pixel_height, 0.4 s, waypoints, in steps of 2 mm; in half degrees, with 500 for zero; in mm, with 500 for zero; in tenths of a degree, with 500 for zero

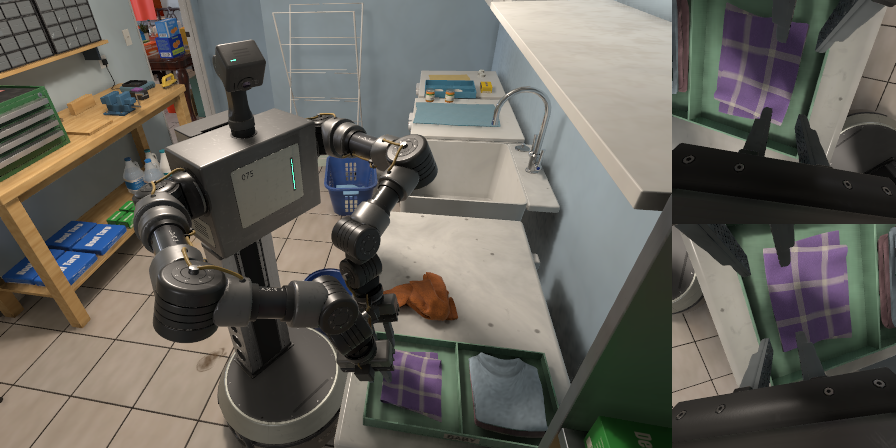R 61 791 516, 32 94 13, 94 -29 -19, 29. L 79 790 606, 24 94 -25, -94 29 19, 30. Base. Camera 1713, -3 58 81, 100 4 0

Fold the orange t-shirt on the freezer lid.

R390359496497502517507 L395308496510499515507 B500500500
